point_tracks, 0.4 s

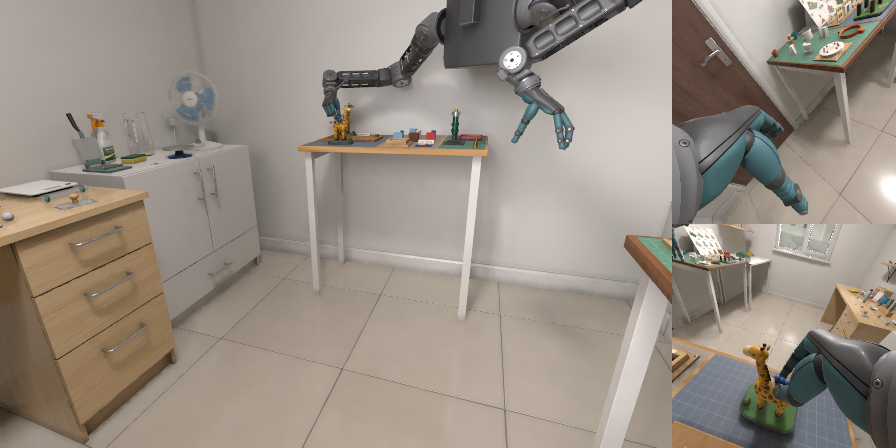R 11 -494 1715, 37 91 17, -41 33 -85, 4, tips 15 33 124, 16 59 125, 7 44 65, -10 42 57. L 536 -218 965, -5 94 34, -72 -27 64, 96, tips 15 12 123, 21 -106 124, 4 -106 125, -13 -107 122. Base. Camera 1063, -3 -94 -34
0: (327.8, 93.3, 1.695)
1: (338.4, 117.9, 1.725)
2: (336.3, 118.3, 1.705)
3: (0.015, 0.033, 0.124)
4: (0.016, 0.059, 0.125)
5: (0.007, 0.044, 0.065)
6: (-0.010, 0.042, 0.057)
10: (548.7, 92.5, 0.924)
11: (514.7, 137.9, 1.002)
12: (561.9, 143.4, 0.929)
13: (0.015, 0.012, 0.123)
14: (0.021, -0.106, 0.124)
15: (0.004, -0.106, 0.125)
16: (-0.013, -0.107, 0.122)
base: (0.000, 0.000, 0.000)

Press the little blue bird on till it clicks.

0: (327.9, 93.3, 1.695)
1: (338.6, 117.9, 1.728)
2: (336.1, 118.4, 1.703)
3: (0.015, 0.029, 0.124)
4: (0.015, 0.064, 0.125)
5: (0.007, 0.045, 0.068)
6: (-0.010, 0.041, 0.062)
10: (548.8, 92.5, 0.924)
11: (514.7, 137.9, 1.002)
12: (562.0, 143.4, 0.929)
